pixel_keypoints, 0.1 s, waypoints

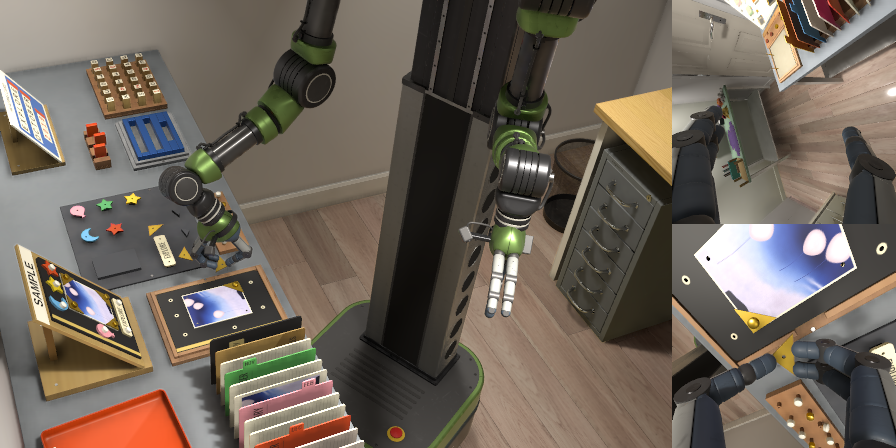R -250 90 1939, -2 73 68, -100 -6 3, 15, tips 0 -16 129, 12 16 131, -12 16 131. L 268 142 1491, -21 97 -11, 7 13 99, 126, tips 0 75 145, 12 -74 147, -12 -74 147. Base. Camera 1434, 8 -73 -68

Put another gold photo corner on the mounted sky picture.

R397530477405592476396590478t500503498i500497499m500497499 L669521499652626500660621500 B499500500
